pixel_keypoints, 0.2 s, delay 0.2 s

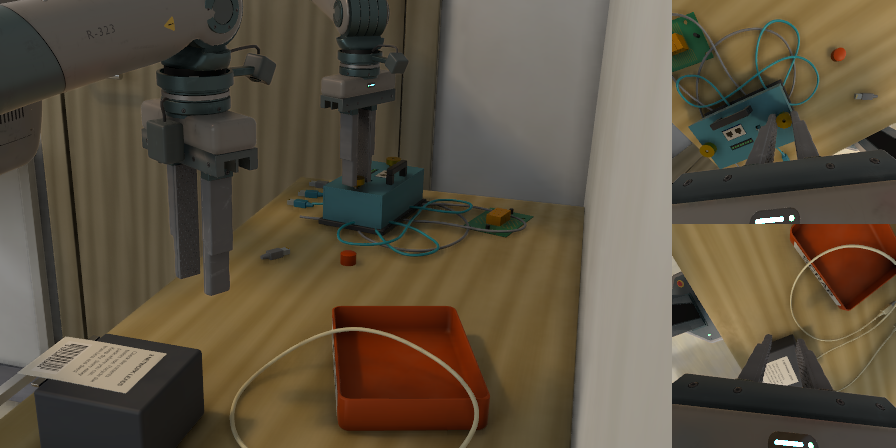R -134 48 814, -2 94 34, 67 27 -69, 42. L 34 -78 1327, -2 94 34, -67 24 -70, 25. Base. Camera 466, 2 -94 -34

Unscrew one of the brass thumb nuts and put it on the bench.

R362398500 L522319500523431498516422501 B500500500
